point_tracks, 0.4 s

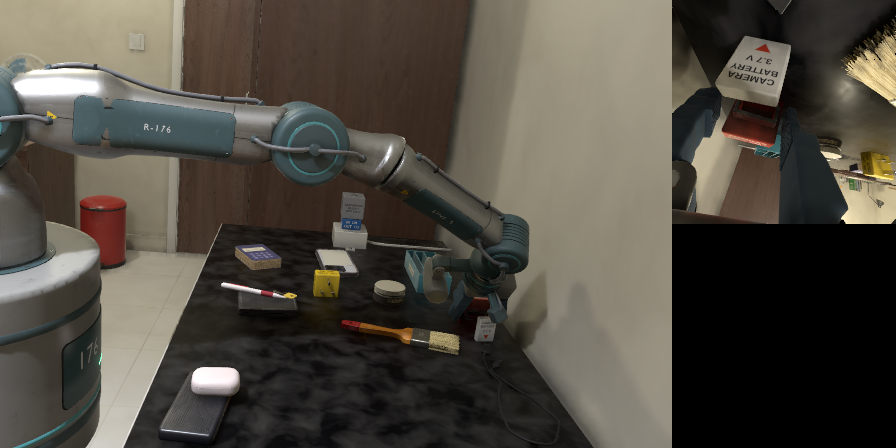R 238 170 1207, -15 55 82, -99 -7 -13, 72. Base. Camera 1309, 10 -96 -27
0: (478.0, 281.0, 1.108)
1: (480.0, 311.7, 1.213)
2: (434.4, 309.2, 1.201)
base: (0.000, 0.000, 0.000)

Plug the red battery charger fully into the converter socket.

0: (479.9, 280.7, 1.109)
1: (470.0, 310.9, 1.210)
2: (448.8, 309.9, 1.205)
